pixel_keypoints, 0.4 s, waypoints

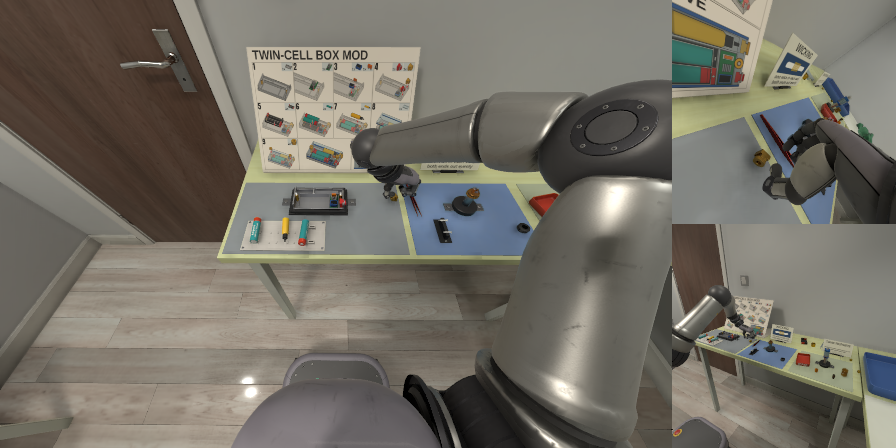R 161 -74 576, 5 57 82, 96 -25 12, 12, tips 14 22 91, 14 58 92, 5 36 62, -8 34 55. Base. Camera 457, 0 -58 -82

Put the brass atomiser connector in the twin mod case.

R567405539554460533563457532t500500500i500500500m500500500r500500500
